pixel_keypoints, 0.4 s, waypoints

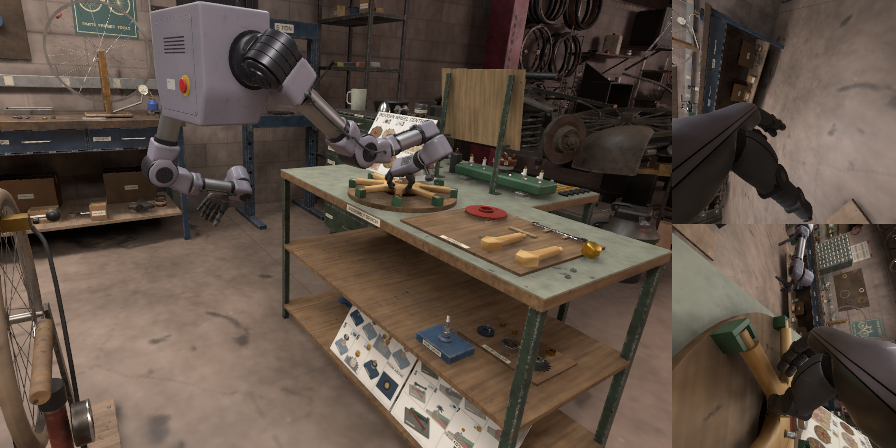R 228 -133 1511, 5 55 83, -97 -16 17, 35, tips 15 22 124, 23 71 125, 5 72 126, -11 40 65, -27 38 59. L -488 -11 1671, -44 90 -4, 48 19 -86, 96, tips 15 12 123, 26 -105 124, 5 -106 125, -16 -106 122, -40 -102 103. Base. Camera 1232, 4 -94 -33

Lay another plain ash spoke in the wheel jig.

R579393448586431449570427453t500500500i500501500m500501500r500500500l500500500 L390454500380498500373490500m500500500 B500501500
